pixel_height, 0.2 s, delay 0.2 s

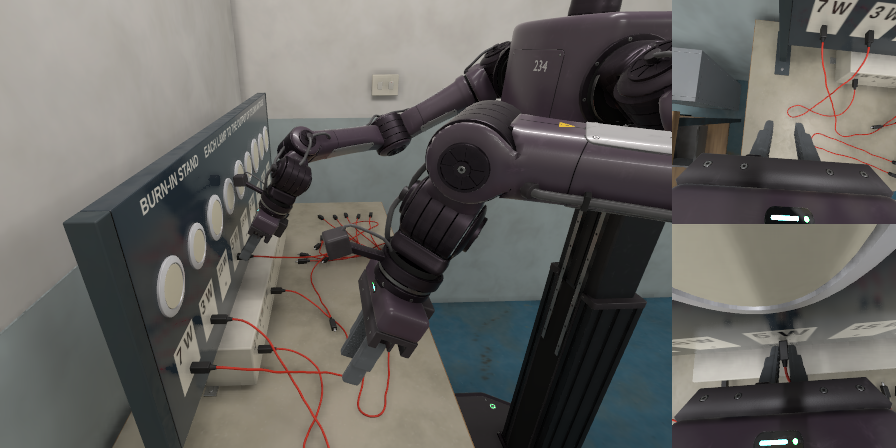R -203 411 710, -54 84 -2, -3 1 100, 12. L 18 338 324, -41 91 -1, -3 0 100, 30. Base. Camera 596, 0 43 90, 100 1 0

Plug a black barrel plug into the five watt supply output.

R246251186501500501514 L352359258 B500500500
